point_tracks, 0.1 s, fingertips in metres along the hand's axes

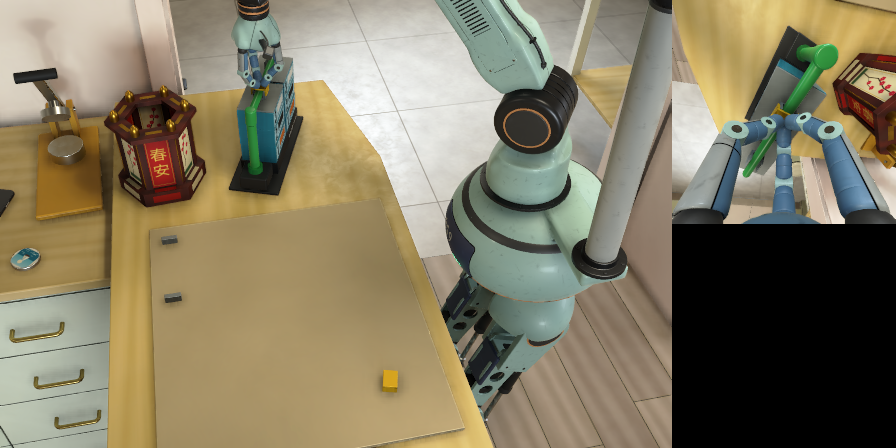R -157 -294 1482, -1 71 71, -99 -12 11, 2, tips 0 -9 146, 8 5 146, -8 5 146. Base. Camera 1046, 1 -71 -70
0: (254.2, 26.2, 1.397)
1: (263.8, 79.6, 1.481)
2: (253.1, 78.5, 1.483)
3 thumb: (0.000, -0.009, 0.146)
4 index: (0.008, 0.005, 0.146)
5 middle: (-0.008, 0.005, 0.146)
base: (0.000, 0.000, 0.000)

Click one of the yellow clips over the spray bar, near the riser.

0: (254.3, 35.3, 1.412)
1: (264.2, 87.7, 1.495)
2: (254.0, 86.8, 1.497)
3 thumb: (0.000, -0.008, 0.145)
4 index: (0.006, 0.003, 0.145)
5 middle: (-0.005, 0.003, 0.145)
